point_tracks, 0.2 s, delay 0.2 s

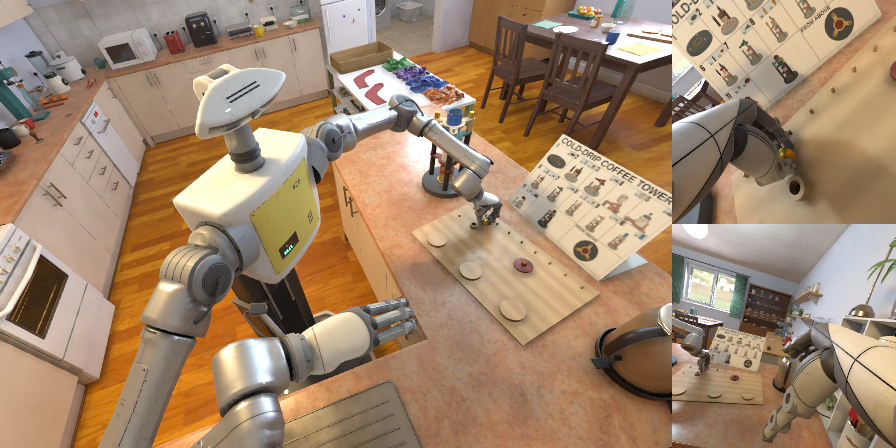R 67 169 543, 54 16 83, 78 -47 -41, 104, tips 9 -10 133, 25 112 135, 7 113 135, -11 113 131. L 566 -10 1173, 13 69 71, -96 26 -7, 10, tips 17 -38 133, 25 -64 135, 7 -64 134, -11 -43 68. Base. Camera 927, -13 -69 -71
0: (336.8, 327.3, 0.444)
1: (345.5, 330.9, 0.568)
2: (403.9, 306.7, 0.517)
3: (0.009, -0.010, 0.133)
4: (0.025, 0.112, 0.135)
5: (0.007, 0.113, 0.135)
6: (-0.011, 0.113, 0.131)
10: (491.0, 196.4, 1.088)
11: (480.3, 221.3, 1.171)
12: (487.7, 219.2, 1.174)
13: (0.017, -0.038, 0.133)
14: (0.025, -0.064, 0.135)
15: (0.007, -0.064, 0.134)
16: (-0.011, -0.043, 0.068)
base: (0.000, 0.000, 0.000)

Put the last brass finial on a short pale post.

0: (336.4, 327.4, 0.444)
1: (345.3, 330.9, 0.568)
2: (403.7, 306.7, 0.517)
10: (489.9, 179.6, 1.060)
11: (480.3, 206.0, 1.144)
12: (485.4, 204.6, 1.146)
13: (0.017, -0.055, 0.127)
14: (0.024, -0.054, 0.132)
15: (0.006, -0.055, 0.130)
16: (-0.011, -0.044, 0.064)
